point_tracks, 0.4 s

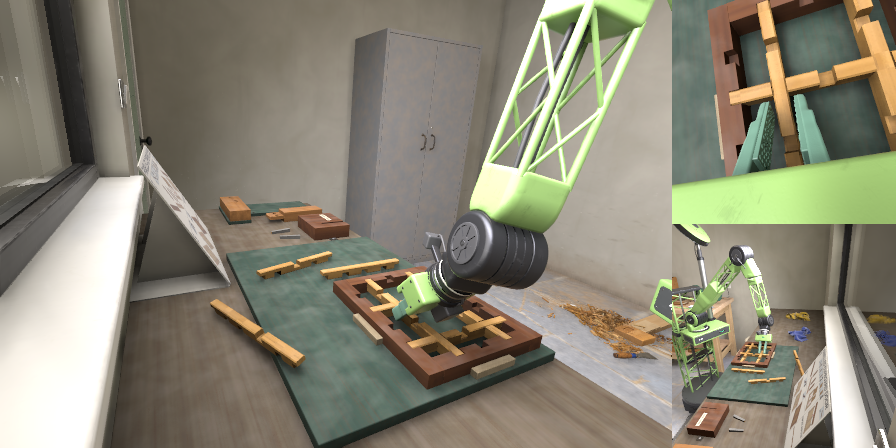R 122 161 630, -32 53 78, 90 -9 43, 25. Base. Camera 365, 5 -96 -29
0: (439.7, 286.5, 0.536)
1: (392.3, 314.7, 0.621)
2: (412.5, 309.8, 0.640)
base: (0.000, 0.000, 0.000)

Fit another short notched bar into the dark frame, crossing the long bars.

0: (412.4, 258.2, 0.552)
1: (374.9, 287.6, 0.645)
2: (398.4, 285.3, 0.658)
